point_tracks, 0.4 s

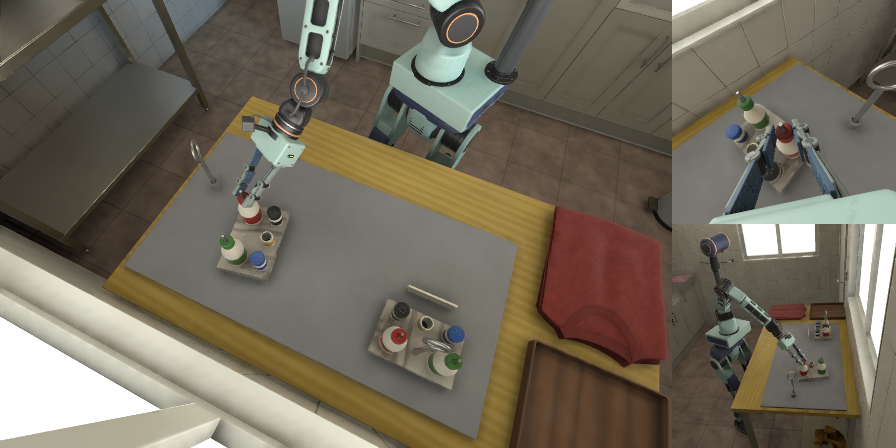R -212 -70 752, -58 70 43, -62 -71 32, 28. Base. Camera 803, 2 -43 -90
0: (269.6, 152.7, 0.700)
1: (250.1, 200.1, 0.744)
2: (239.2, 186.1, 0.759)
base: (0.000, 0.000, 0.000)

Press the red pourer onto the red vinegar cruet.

0: (270.0, 153.7, 0.704)
1: (252.2, 202.6, 0.747)
2: (238.7, 185.1, 0.766)
